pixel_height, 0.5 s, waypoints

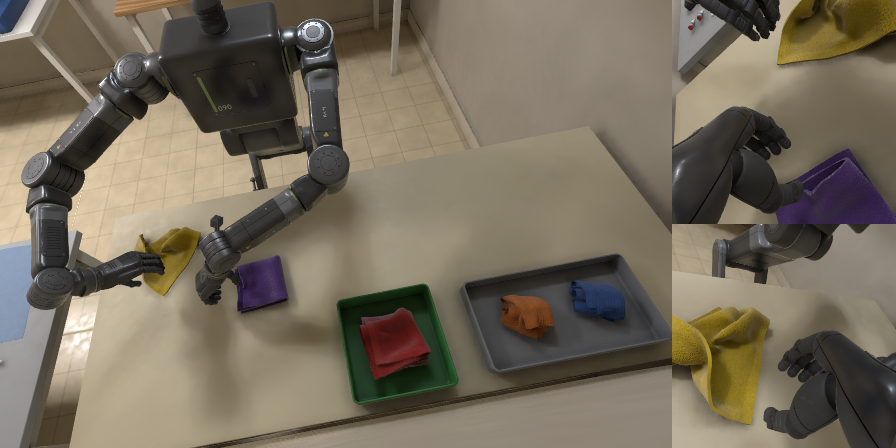R -603 803 328, 5 100 6, 65 -8 76, 46, tips 15 16 124, 21 77 125, 4 78 125, -13 78 122, -28 80 109. L -390 848 305, 17 98 4, 95 -18 24, 41, tips 15 -19 124, 21 -75 126, 4 -75 125, -13 -75 122, -27 -78 110. Base. Camera 910, -9 87 49, 99 10 0

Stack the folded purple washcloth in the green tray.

R145273106500500500501t500501500i500498500m500499500r500499500l500499500 L222278106496500519503t500502500i500499500m500498500r500499500l500498500 B500500500
